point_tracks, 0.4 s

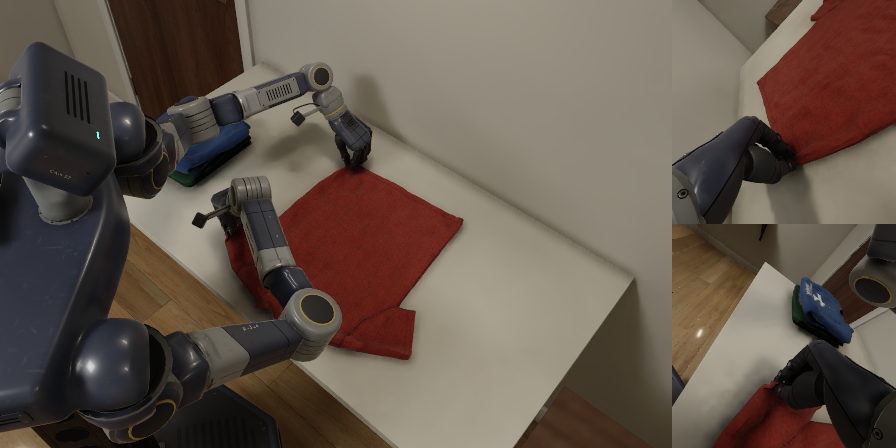R -238 10 1370, 0 64 77, -56 -63 53, 0, tips 14 39 125, 21 51 126, 3 50 125, -12 47 122, -27 48 109. L 39 -153 1529, 4 60 80, -78 -48 40, 0, tips 18 -38 125, 23 -52 126, 7 -49 126, -12 -47 122, -28 -49 109. Base. Camera 1897, 0 -64 -77
0: (221.5, 191.2, 1.278)
1: (231.2, 230.4, 1.365)
2: (227.0, 224.7, 1.376)
3: (0.014, 0.039, 0.125)
4: (0.021, 0.051, 0.126)
5: (0.003, 0.050, 0.125)
6: (-0.012, 0.047, 0.122)
7: (-0.027, 0.048, 0.109)
10: (349.7, 127.4, 1.433)
11: (347.5, 160.3, 1.533)
12: (353.8, 163.8, 1.525)
13: (0.018, -0.038, 0.125)
14: (0.023, -0.052, 0.126)
15: (0.007, -0.049, 0.126)
16: (-0.012, -0.047, 0.122)
17: (-0.028, -0.049, 0.109)
base: (0.000, 0.000, 0.000)

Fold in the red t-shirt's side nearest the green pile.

0: (222.8, 183.7, 1.249)
1: (232.6, 224.3, 1.336)
2: (228.3, 218.6, 1.347)
3: (0.020, 0.075, 0.105)
4: (0.019, 0.028, 0.115)
5: (0.005, 0.040, 0.120)
10: (351.5, 123.8, 1.421)
11: (349.1, 157.1, 1.521)
12: (355.7, 160.7, 1.513)
13: (0.019, -0.077, 0.105)
14: (0.019, -0.032, 0.116)
15: (0.005, -0.037, 0.119)
16: (-0.012, -0.048, 0.122)
